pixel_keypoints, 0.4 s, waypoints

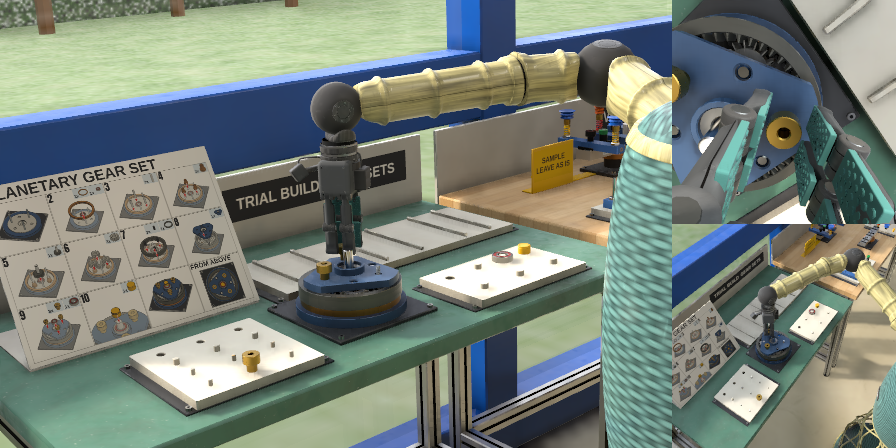R 14 28 1691, 6 96 28, 30 -28 91, 31. Camera 615, -6 -96 -28

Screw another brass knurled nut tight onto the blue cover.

R503423500505530499509517500
